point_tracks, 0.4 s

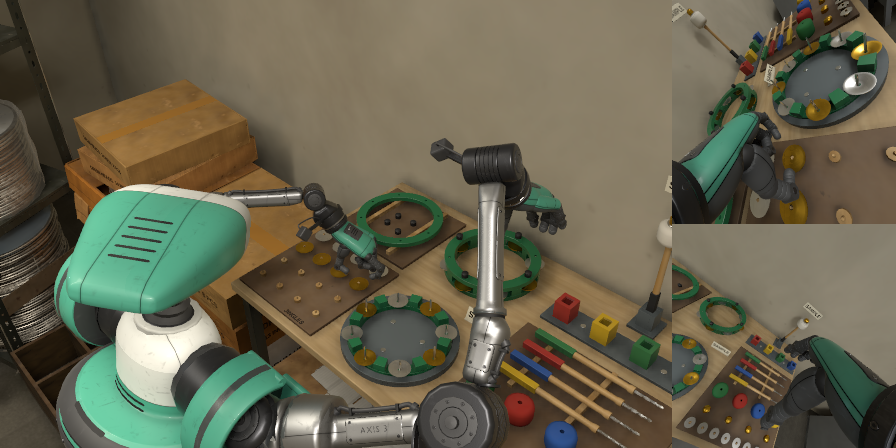R 283 24 1089, 6 80 60, 73 -45 52, 96, tips 15 -12 123, 21 106 124, 4 106 125, -13 107 122, -28 104 102. L 55 123 1611, 6 80 60, -92 -18 34, 32, tips 16 -15 108, 16 -79 109, 6 -43 74, -10 -40 66, -22 -39 60. Base. Camera 1107, -6 -80 -60
0: (522.7, 174.1, 1.017)
1: (492.6, 255.7, 1.059)
2: (536.6, 221.7, 1.119)
3: (0.015, -0.012, 0.123)
4: (0.021, 0.106, 0.124)
5: (0.004, 0.106, 0.125)
6: (-0.013, 0.107, 0.122)
7: (-0.028, 0.104, 0.102)
10: (356.1, 235.0, 1.540)
11: (348.2, 273.4, 1.620)
12: (368.9, 278.1, 1.603)
13: (0.016, -0.015, 0.108)
14: (0.016, -0.079, 0.109)
15: (0.006, -0.043, 0.074)
16: (-0.010, -0.040, 0.066)
17: (-0.022, -0.039, 0.060)
base: (0.000, 0.000, 0.000)

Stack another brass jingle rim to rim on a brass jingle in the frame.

0: (522.8, 174.3, 1.016)
1: (492.6, 255.9, 1.059)
2: (536.7, 221.9, 1.119)
10: (356.2, 238.0, 1.545)
11: (348.2, 275.9, 1.626)
12: (368.9, 280.6, 1.609)
13: (0.015, -0.015, 0.109)
14: (0.015, -0.079, 0.109)
16: (-0.010, -0.041, 0.066)
17: (-0.021, -0.039, 0.060)
